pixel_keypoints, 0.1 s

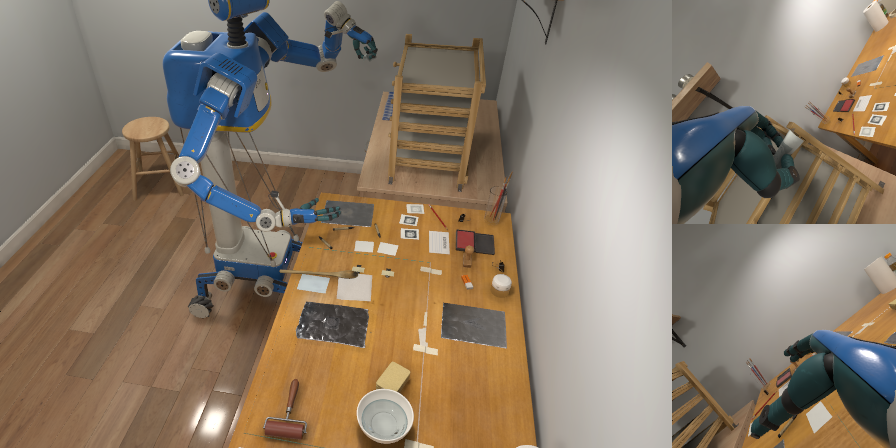R -34 -67 1861, 74 -38 55, 66 33 -67, 96, tips 15 -12 123, 21 106 124, 4 106 125. L 133 -665 2090, 31 78 54, -78 -12 62, 4, tips 18 -33 106, 18 -61 108, 6 -43 73. Base. Camera 1321, 0 -77 -64

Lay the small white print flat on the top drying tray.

R464491500479465499500479499 L523211499528254501535254497t500501499i500500500m500500500 B500527499
